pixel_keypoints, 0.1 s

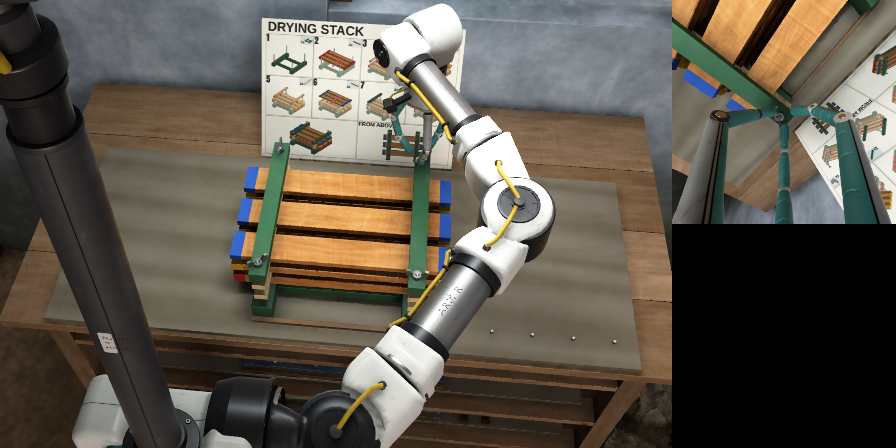R 161 -139 1494, 1 59 81, -6 -80 59, 24, tips 0 -19 200, 16 9 200, -15 10 200. Base. Camera 1302, -1 -59 -81

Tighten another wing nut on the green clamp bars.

R587324500582401501582379499t500511498i500500500m491486499 B500500500
